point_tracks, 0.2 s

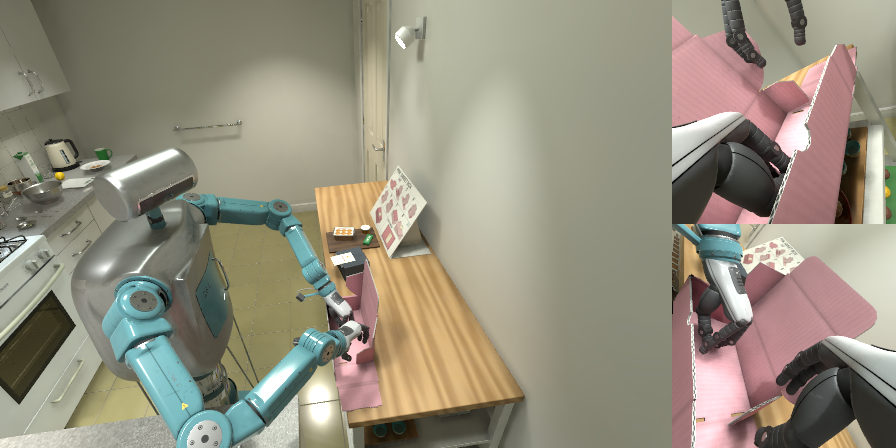R 55 358 956, 26 73 63, 58 -64 50, 50, tips 14 14 124, 22 80 126, 4 79 126. L 28 361 1130, 15 90 40, -77 -15 62, 0, tips 14 -48 117, 25 -51 126, 3 -44 122. Base. Camera 911, -6 -85 -52
0: (343.9, 324.5, 0.880)
1: (347.0, 356.9, 0.939)
2: (360.4, 336.7, 0.974)
3: (0.014, 0.014, 0.124)
4: (0.022, 0.080, 0.126)
5: (0.004, 0.079, 0.126)
10: (337.9, 300.1, 1.082)
11: (340.8, 327.5, 1.136)
12: (345.4, 329.5, 1.123)
13: (0.014, -0.048, 0.117)
14: (0.025, -0.051, 0.126)
15: (0.003, -0.044, 0.122)
base: (0.000, 0.000, 0.000)

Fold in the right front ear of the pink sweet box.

0: (343.1, 332.1, 0.865)
1: (346.5, 361.1, 0.933)
2: (362.0, 341.5, 0.960)
3: (0.015, 0.015, 0.125)
4: (0.021, 0.080, 0.125)
10: (338.2, 302.3, 1.088)
11: (340.8, 329.3, 1.143)
12: (345.3, 331.4, 1.131)
13: (0.010, -0.043, 0.119)
14: (0.026, -0.056, 0.127)
15: (0.003, -0.050, 0.126)
